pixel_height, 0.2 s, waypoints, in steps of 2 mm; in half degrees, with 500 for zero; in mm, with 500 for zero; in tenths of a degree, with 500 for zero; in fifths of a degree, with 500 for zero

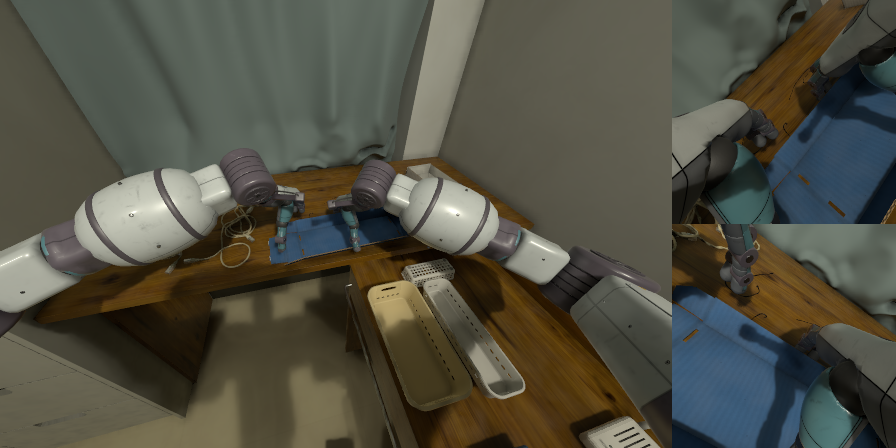R 34 482 539, 1 100 -4, -27 4 96, 119, tips 21 -36 136, 30 154 135, 6 155 136. L -130 430 498, 0 100 0, -15 0 -99, 119, tips 21 27 145, 30 -143 146, 6 -143 146. Base. Head -9 40. Camera 610, 0 64 77, 100 0 0

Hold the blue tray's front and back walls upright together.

R346230063500501500500t500500500i500499500m500500500 L292226089500519499500t500500500i500500500m500500501 B500500500 E501499
